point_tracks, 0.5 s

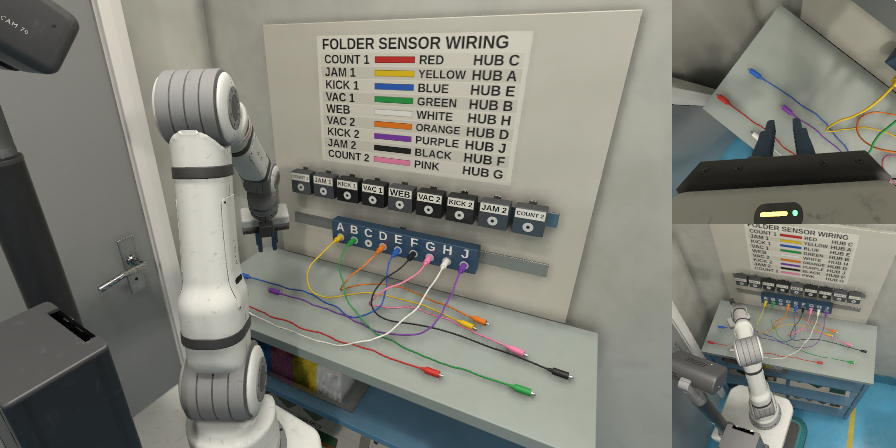R -176 56 1082, -5 71 70, 97 -12 19, 24. Base. Camera 671, -3 -90 -43
0: (263.2, 210.6, 0.998)
1: (257.6, 245.7, 1.078)
2: (275.0, 243.5, 1.087)
base: (0.000, 0.000, 0.000)

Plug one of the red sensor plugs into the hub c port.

0: (232.9, 227.3, 1.014)
1: (224.4, 263.6, 1.082)
2: (240.6, 258.3, 1.104)
